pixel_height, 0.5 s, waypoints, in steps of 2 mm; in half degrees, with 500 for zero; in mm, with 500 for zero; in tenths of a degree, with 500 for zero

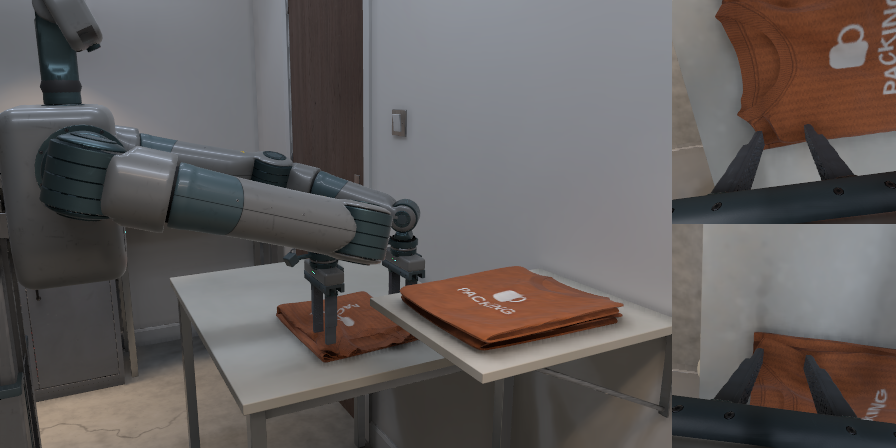R -36 560 1296, -1 100 1, -41 -2 91, 62. L 156 560 1388, -1 100 2, -41 -2 91, 62. Base. Camera 1411, 0 23 97, 100 1 0

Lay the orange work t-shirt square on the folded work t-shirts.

R324340413501500500500 L400324413501500501500 B500501500
